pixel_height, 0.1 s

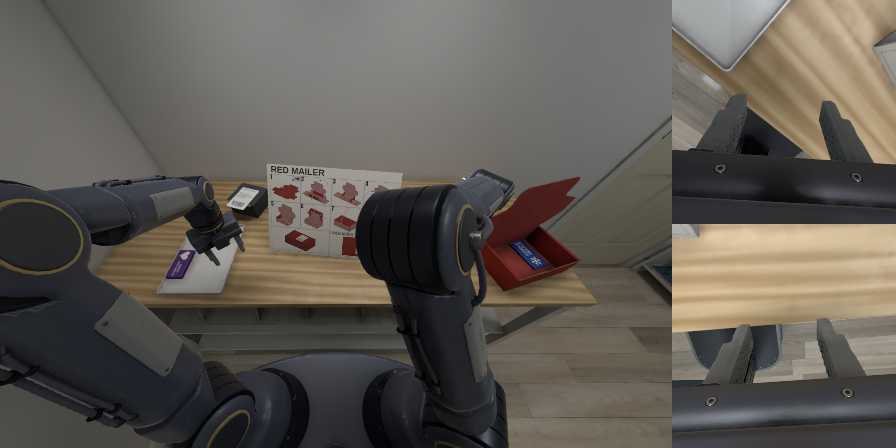R 290 506 332, 0 100 0, 100 0 0, 55. L -302 531 354, 0 100 -1, 77 0 63, 62. Base. Head 0 49. Camera 668, 0 75 66, 100 0 0

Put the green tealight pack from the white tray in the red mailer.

R443255162 L217248136501481501500 B500500500
